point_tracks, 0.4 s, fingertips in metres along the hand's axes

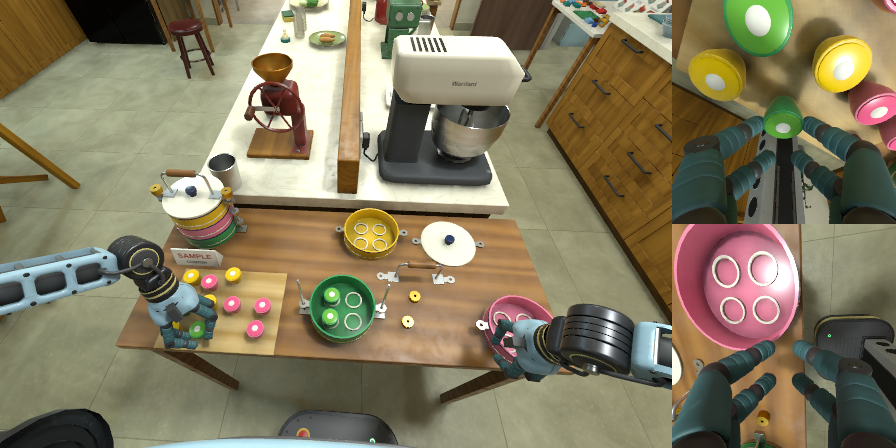R 337 248 564, 2 46 89, -12 88 -45, 15, tips 19 -16 131, 19 16 131, -19 16 131, -19 -16 131. L -292 233 612, 22 80 56, 80 -47 36, 33, tips 19 24 131, 19 -25 131, -19 -16 129, -19 15 129. Base. Head 4 53. Camera 683, 0 -61 -80
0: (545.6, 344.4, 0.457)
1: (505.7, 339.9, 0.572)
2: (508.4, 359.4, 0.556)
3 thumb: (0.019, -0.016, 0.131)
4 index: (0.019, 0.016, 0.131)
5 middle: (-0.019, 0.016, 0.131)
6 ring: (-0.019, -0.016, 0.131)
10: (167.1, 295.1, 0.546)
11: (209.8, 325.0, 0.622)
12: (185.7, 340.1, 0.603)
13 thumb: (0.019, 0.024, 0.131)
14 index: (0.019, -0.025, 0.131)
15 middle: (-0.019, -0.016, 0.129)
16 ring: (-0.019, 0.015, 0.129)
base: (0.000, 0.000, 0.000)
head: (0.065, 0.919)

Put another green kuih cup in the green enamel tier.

0: (545.9, 344.6, 0.457)
1: (505.8, 340.0, 0.572)
2: (508.6, 359.7, 0.556)
10: (175.4, 282.5, 0.492)
11: (214.8, 321.9, 0.562)
12: (195.1, 331.4, 0.551)
13 thumb: (0.019, 0.018, 0.129)
14 index: (0.019, -0.015, 0.129)
15 middle: (-0.019, -0.015, 0.129)
head: (0.064, 0.918)
